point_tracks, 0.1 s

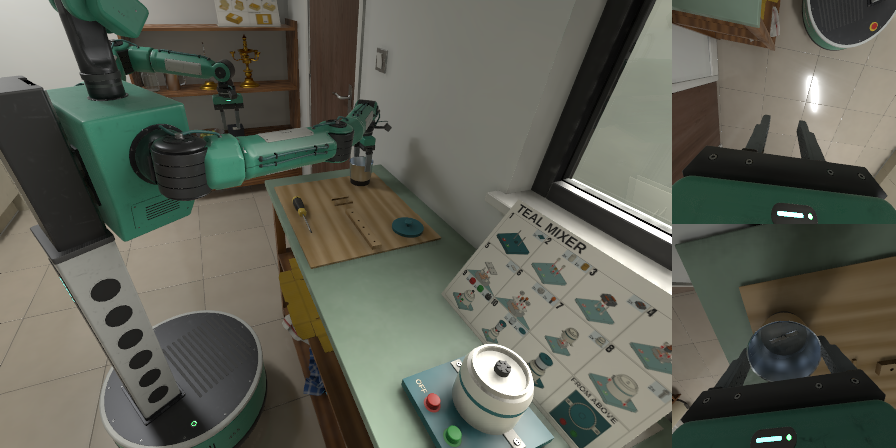R 103 -243 1336, -3 83 56, 36 54 -77, 94. L -426 -401 1367, -3 82 57, -94 17 -30, 40. Base. Camera 647, 3 -82 -57
0: (363.3, 132.9, 1.269)
1: (355.1, 156.8, 1.380)
2: (366.9, 168.1, 1.292)
10: (226.2, 94.3, 1.299)
11: (223.1, 125.5, 1.358)
12: (238.2, 124.2, 1.377)
base: (0.000, 0.000, 0.000)

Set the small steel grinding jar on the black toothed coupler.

0: (363.5, 131.6, 1.265)
1: (355.5, 155.7, 1.375)
2: (367.0, 166.7, 1.291)
10: (226.2, 94.3, 1.299)
11: (223.1, 125.5, 1.358)
12: (238.3, 124.2, 1.376)
